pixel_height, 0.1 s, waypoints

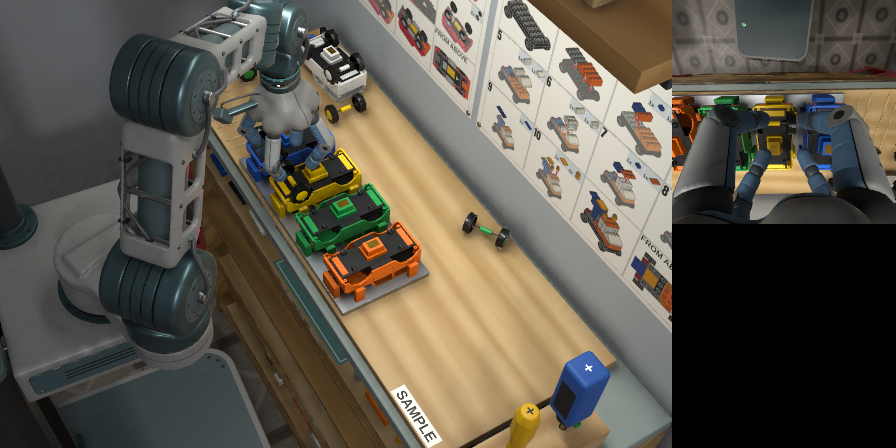R -75 1004 958, 2 100 1, 29 -2 96, 59, tips 0 -38 157, 37 0 157, 0 39 157, -39 0 157. Base. Camera 1135, 0 78 63, 100 0 0

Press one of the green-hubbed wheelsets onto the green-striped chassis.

R279132138500499500504t500497500i504500500m500501500r498500500 B500500500
